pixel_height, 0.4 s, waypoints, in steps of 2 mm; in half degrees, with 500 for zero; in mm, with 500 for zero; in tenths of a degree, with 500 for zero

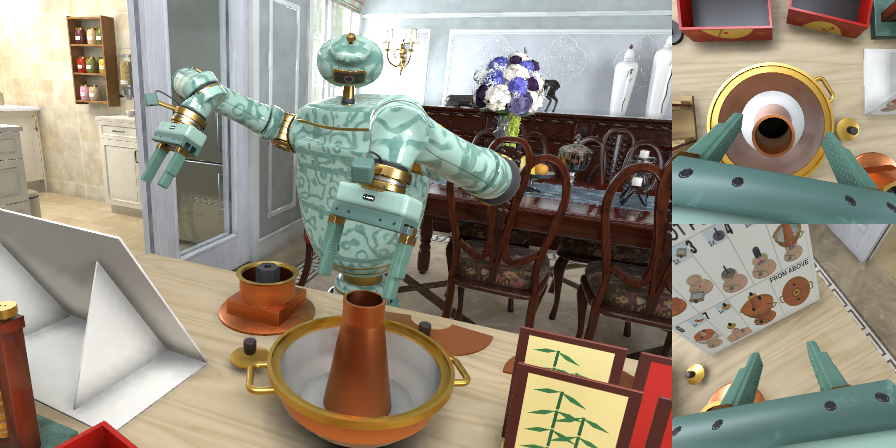R -355 191 925, -37 82 -44, -76 0 65, 55. L 39 241 576, -23 94 -26, -77 -1 63, 97. Base. Camera 1234, 1 28 96, 100 -5 0

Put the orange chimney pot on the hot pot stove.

R156178521500500500500 L367295484500512500497 B500500500
